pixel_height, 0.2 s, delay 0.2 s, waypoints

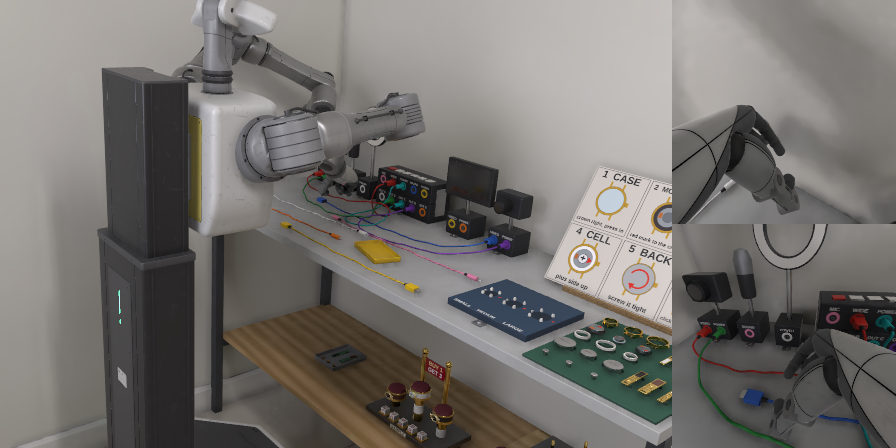R 25 613 2111, -33 81 48, 83 0 56, 17, tips 16 27 122, 17 74 124, 7 47 80, -11 44 72. L -110 510 2336, 6 81 58, 99 0 -10, 16, tips 16 -28 122, 17 -73 124, 7 -47 80, -11 -43 71. Base. Camera 655, 2 32 95, 100 -6 0

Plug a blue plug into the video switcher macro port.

R331192041500500500500t500500500i500500500m500500500r500500499 L292140145500501500500t500500500i500500500m500500500r500500500 B500501500
